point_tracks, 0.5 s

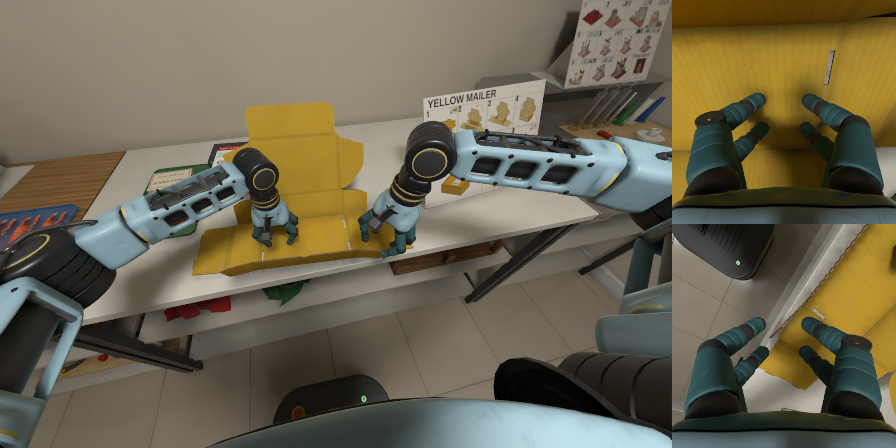R 97 36 491, -17 64 75, -71 -60 35, 36, tips 19 -26 131, 19 26 131, -19 26 131, -19 -26 131. L -153 34 601, 0 62 79, -99 9 -6, 37, tips 18 26 131, 19 -27 131, -19 -26 131, -19 26 131. Base. Head -10 50. Camera 503, 0 -64 -77
0: (400.9, 200.2, 0.401)
1: (389.6, 247.6, 0.481)
2: (369.6, 231.4, 0.501)
3: (0.019, -0.026, 0.131)
4: (0.019, 0.026, 0.131)
5: (-0.019, 0.026, 0.131)
6: (-0.019, -0.026, 0.131)
10: (267.4, 205.3, 0.507)
11: (267.3, 236.5, 0.599)
12: (288.9, 234.6, 0.603)
13: (0.018, 0.026, 0.131)
14: (0.019, -0.027, 0.131)
15: (-0.019, -0.026, 0.131)
16: (-0.019, 0.026, 0.131)
base: (0.000, 0.000, 0.000)
head: (-0.182, 0.878)

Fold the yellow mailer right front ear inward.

0: (392.2, 209.2, 0.448)
1: (383.6, 251.1, 0.528)
2: (365.1, 236.5, 0.547)
10: (267.9, 210.2, 0.515)
11: (270.4, 239.8, 0.609)
12: (286.2, 238.4, 0.611)
13: (0.019, 0.026, 0.132)
14: (0.019, -0.018, 0.130)
